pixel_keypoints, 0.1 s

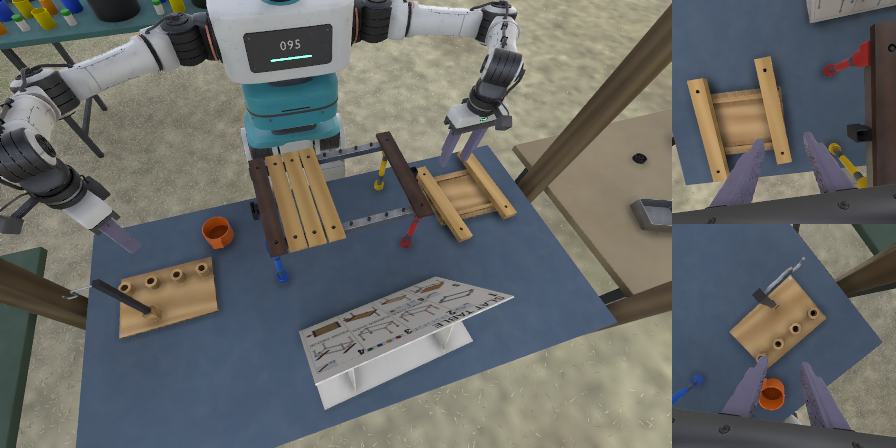R -448 32 664, -3 50 87, -84 -48 25, 46. L 315 -176 842, -4 50 86, -94 26 -19, 56. Base. Camera 854, 3 -50 -86

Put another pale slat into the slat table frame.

R250476500 L633368557605420551628411550 B500500500
